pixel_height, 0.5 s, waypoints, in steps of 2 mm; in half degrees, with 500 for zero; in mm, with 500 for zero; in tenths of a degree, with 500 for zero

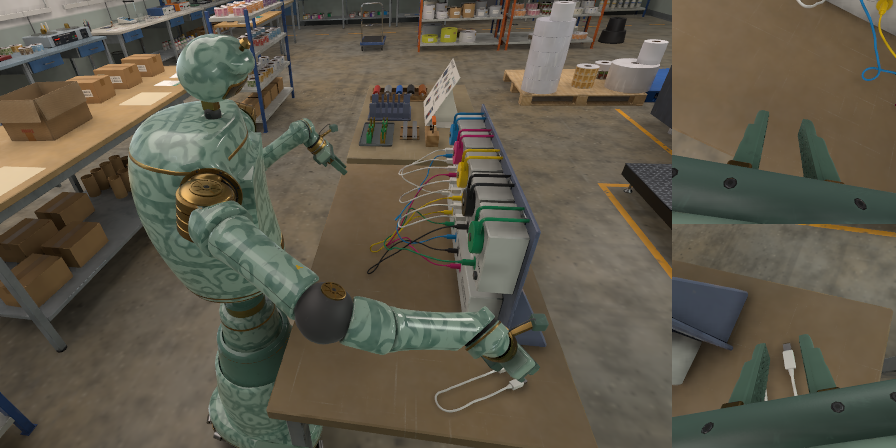R 355 712 474, 63 75 21, 34 -2 -94, 32. L -9 657 1263, 65 76 5, 8 -1 -100, 32. Base. Camera 1674, -3 58 81, 100 5 0

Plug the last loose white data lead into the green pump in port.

R516377447500500500500 L342168509 B500500500
